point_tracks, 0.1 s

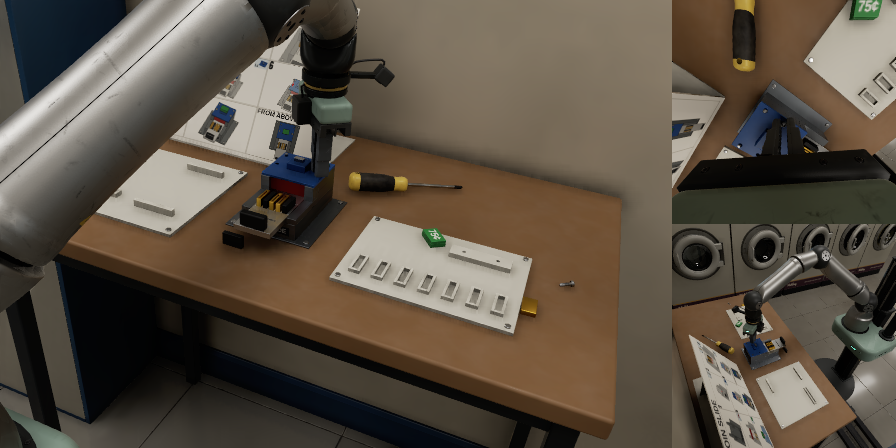R -25 -89 969, -7 85 52, 33 52 -79, 8. Camera 513, 7 -85 -52
0: (324.1, 90.8, 0.906)
1: (316.3, 161.5, 0.980)
2: (321.9, 169.5, 0.958)

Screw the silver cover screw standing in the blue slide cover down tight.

0: (324.3, 90.9, 0.905)
1: (320.5, 162.8, 0.977)
2: (318.1, 168.4, 0.960)
